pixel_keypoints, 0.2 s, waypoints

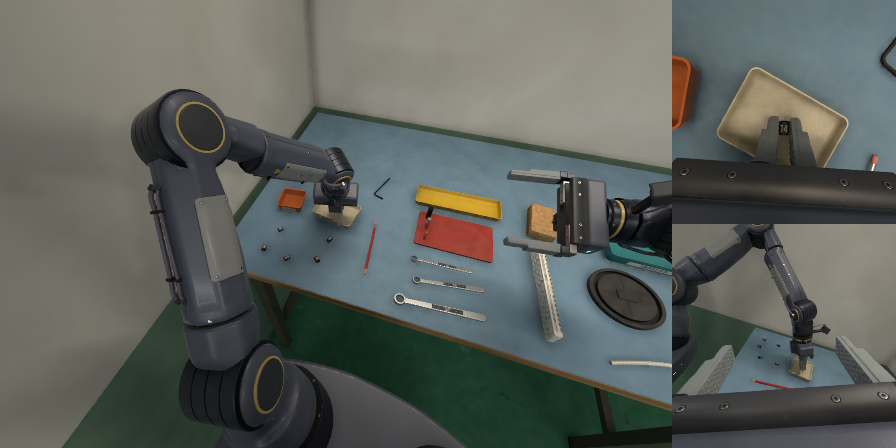R 299 -28 486, -96 -16 22, 21 -94 28, 110. L 3 -45 828, 3 32 95, 100 6 -5, 11. Camera 637, 0 -63 -77

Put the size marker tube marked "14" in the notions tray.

R759490500675529500678422499 L499450507503477506497477506
